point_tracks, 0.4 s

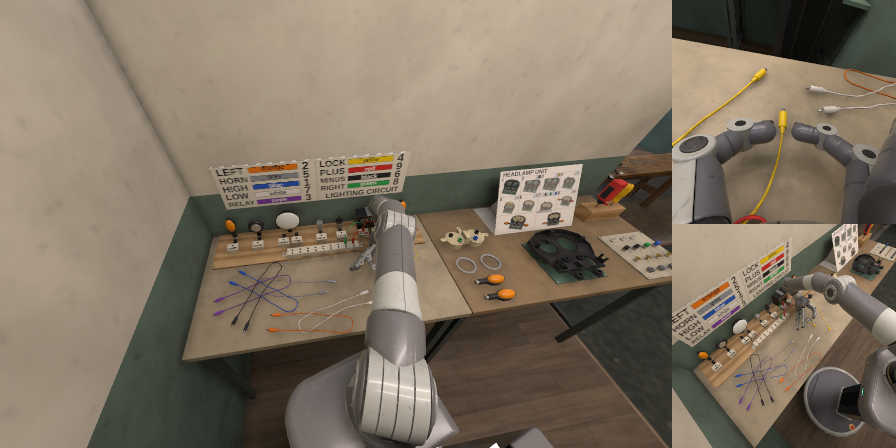R 195 190 1003, 1 97 -26, -98 -4 -19, 16, tips 0 -21 158, 30 125 157, 0 18 160, -30 125 156. Base. Camera 890, 0 -71 -71
0: (381.4, 240.9, 1.034)
1: (387.3, 270.0, 1.006)
2: (379.0, 270.0, 0.999)
3: (0.000, -0.021, 0.158)
4: (0.030, 0.125, 0.157)
5: (0.000, 0.018, 0.160)
6: (-0.030, 0.125, 0.156)
base: (0.000, 0.000, 0.000)

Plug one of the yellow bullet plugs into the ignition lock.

0: (381.1, 246.7, 1.034)
1: (386.9, 276.1, 1.005)
2: (378.5, 276.0, 0.998)
3: (0.000, -0.021, 0.157)
4: (0.030, 0.125, 0.156)
6: (-0.030, 0.126, 0.156)
